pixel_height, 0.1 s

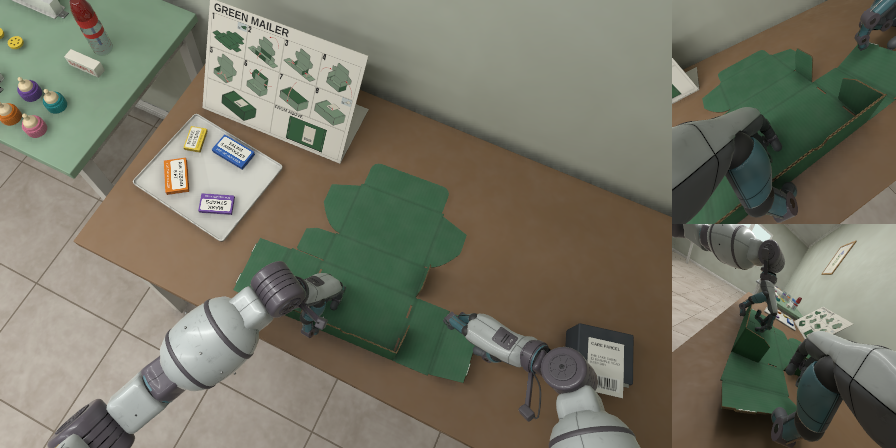R 286 1193 242, -22 95 21, -71 -30 64, 39, tips 21 17 143, 23 97 144, 8 54 93. L -23 1238 295, 1 93 -36, -55 -29 -78, 37, tips 22 -18 142, 23 -97 144, 9 -54 93. Base. Camera 1260, 0 92 40, 100 0 0

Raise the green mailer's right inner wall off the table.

R456332083512501514495t505505498m500500500 L323321007496501502505t500499501i499489503m500500500 B500500500
